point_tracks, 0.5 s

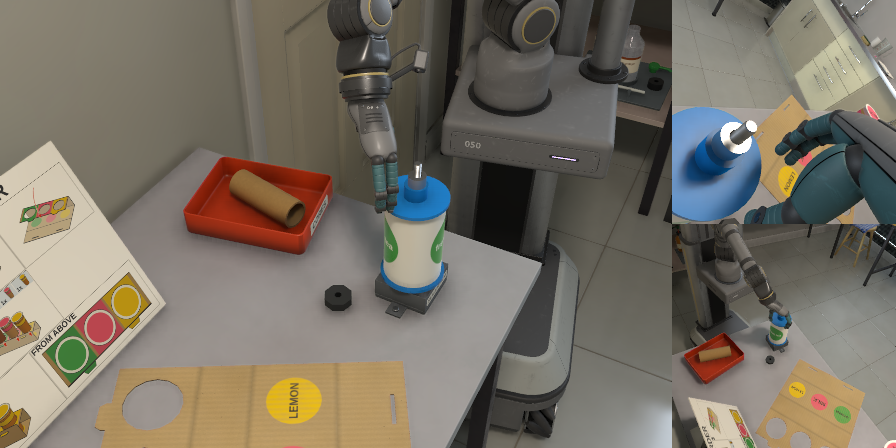R 57 -46 1003, 3 75 66, 9 66 -75, 52, tips 13 7 105, 20 72 105, 6 72 106. Base. Camera 831, -3 -75 -66
0: (380.9, 107.7, 0.924)
1: (376.2, 170.1, 1.030)
2: (384.0, 205.4, 0.976)
3: (0.013, 0.007, 0.105)
4: (0.020, 0.072, 0.105)
5: (0.006, 0.072, 0.106)
base: (0.000, 0.000, 0.000)

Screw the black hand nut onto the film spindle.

0: (337.5, 192.4, 0.992)
1: (339.7, 242.3, 1.098)
2: (338.8, 279.6, 1.044)
3: (0.013, 0.006, 0.105)
